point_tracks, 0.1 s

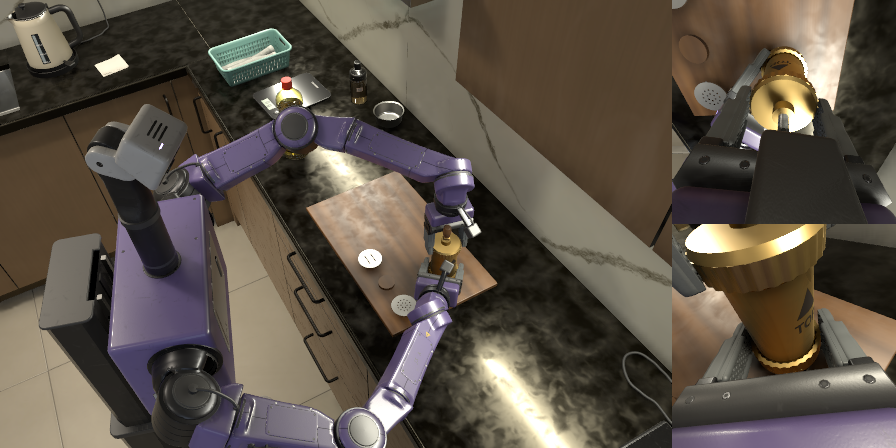R 257 104 1445, 29 -46 84, 96 17 -24, 71. L 252 44 1378, 7 67 74, 97 -22 11, 70. Base. Camera 1193, -7 -67 -74
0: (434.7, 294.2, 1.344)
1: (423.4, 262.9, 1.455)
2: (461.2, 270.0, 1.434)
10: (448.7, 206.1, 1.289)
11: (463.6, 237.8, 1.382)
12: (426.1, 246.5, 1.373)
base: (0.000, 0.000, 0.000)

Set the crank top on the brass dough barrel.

0: (434.9, 294.2, 1.344)
1: (425.6, 263.3, 1.454)
2: (459.3, 269.7, 1.435)
10: (448.8, 206.1, 1.290)
11: (461.7, 248.2, 1.364)
12: (428.2, 235.9, 1.395)
